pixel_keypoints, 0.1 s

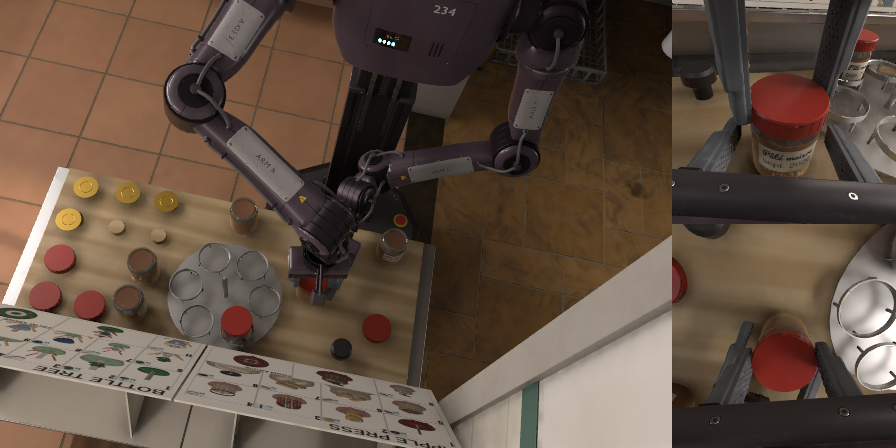R -45 113 1344, -13 43 90, -99 -2 -13, 58. L -50 125 1385, -45 89 -11, -89 -44 8, 79. Base. Camera 2227, 13 -42 -90

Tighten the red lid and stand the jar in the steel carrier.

R483548499493582499460582500 L502508500454570500499604499 B500500500
